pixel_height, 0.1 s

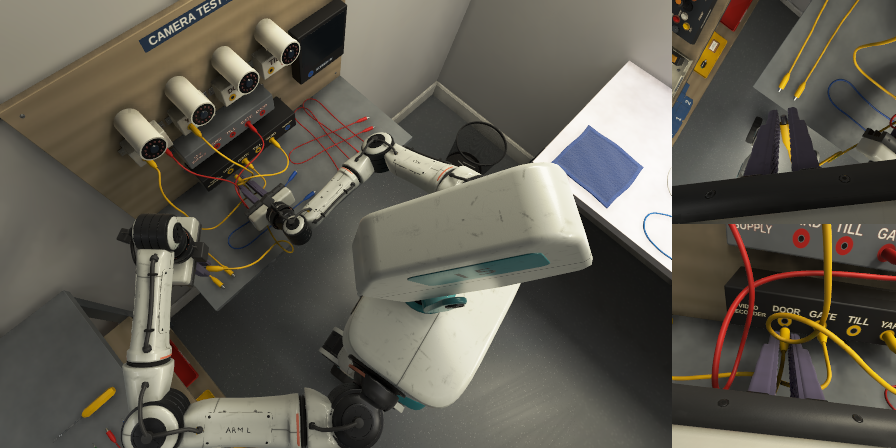R -230 956 472, -66 34 67, 72 0 70, 13. L -271 842 194, 0 100 0, 1 0 100, 12. Base. Camera 1038, 4 94 34, 100 -4 0

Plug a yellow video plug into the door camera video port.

R239180084500500500487 L203267197500500500488 B500500500
